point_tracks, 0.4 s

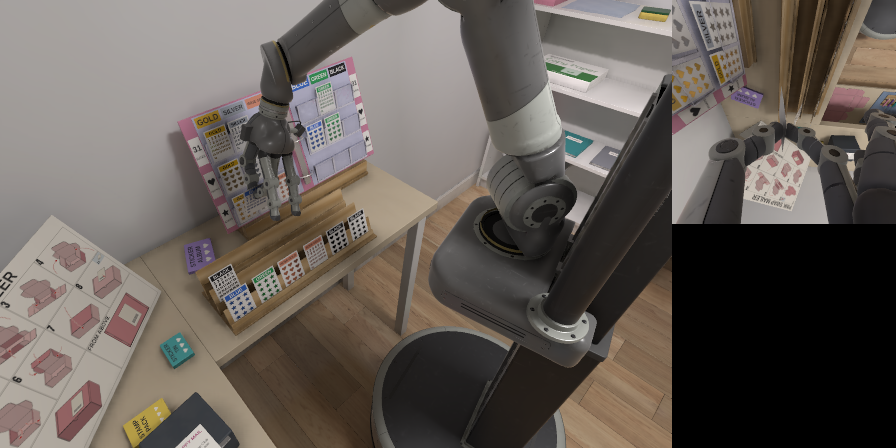R -182 -82 887, -29 82 49, 68 54 -51, 0, tips 0 -12 176, 30 109 169, 0 8 178, -30 112 167. Base. Camera 1558, -3 -73 -68
0: (266.0, 138.1, 0.829)
1: (252.8, 184.8, 0.893)
2: (257.8, 189.1, 0.882)
3: (0.000, -0.012, 0.176)
4: (0.030, 0.109, 0.169)
5: (0.000, 0.008, 0.178)
6: (-0.030, 0.112, 0.167)
base: (0.000, 0.000, 0.000)

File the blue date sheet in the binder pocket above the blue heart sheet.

0: (283.3, 100.9, 0.862)
1: (269.3, 148.5, 0.926)
2: (274.4, 152.2, 0.916)
3: (0.000, -0.007, 0.174)
4: (0.030, 0.106, 0.170)
5: (0.000, 0.001, 0.176)
6: (-0.030, 0.105, 0.171)
